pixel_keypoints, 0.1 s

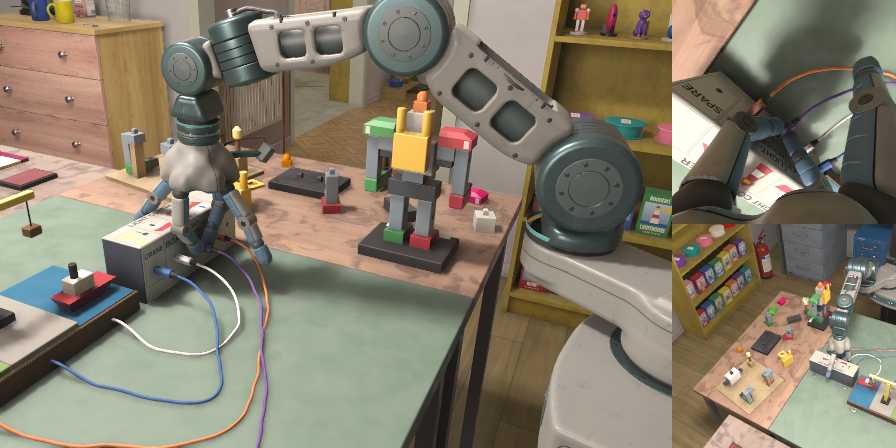R -202 25 902, -7 90 43, -41 37 -83, 6, tips 0 -13 157, 108 0 151, 0 12 157, -115 0 146. Base. Camera 460, 3 -91 -41

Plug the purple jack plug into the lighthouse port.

R364412501372517503359529499t500497500i497500501m500503500r500500501 B500500500
